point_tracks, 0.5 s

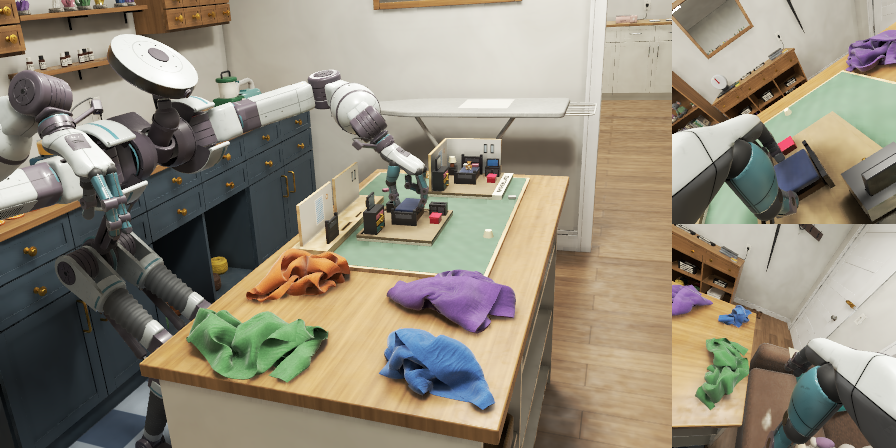R -427 -10 1207, 8 94 34, 68 20 -71, 119, tips 21 -14 152, 30 130 154, 6 130 155. L 209 -63 1876, 9 94 32, -91 -5 40, 32, tips 21 -22 153, 22 -94 155, 9 -56 78. Base. Camera 670, -7 -94 -34
0: (89.3, 154.0, 1.166)
1: (87.4, 210.5, 1.256)
2: (119.9, 224.9, 1.158)
3: (0.021, -0.014, 0.152)
4: (0.030, 0.130, 0.154)
5: (0.006, 0.130, 0.155)
10: (406.0, 160.2, 1.837)
11: (399.6, 200.7, 1.886)
12: (417.0, 201.4, 1.865)
13: (0.021, -0.022, 0.153)
14: (0.022, -0.094, 0.155)
15: (0.009, -0.056, 0.078)
base: (0.000, 0.000, 0.000)

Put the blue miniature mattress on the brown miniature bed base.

0: (89.2, 154.1, 1.166)
1: (87.4, 210.5, 1.256)
2: (119.9, 225.0, 1.158)
10: (406.1, 164.1, 1.841)
11: (402.2, 204.6, 1.887)
12: (414.5, 205.1, 1.872)
13: (0.022, -0.034, 0.152)
14: (0.023, -0.084, 0.153)
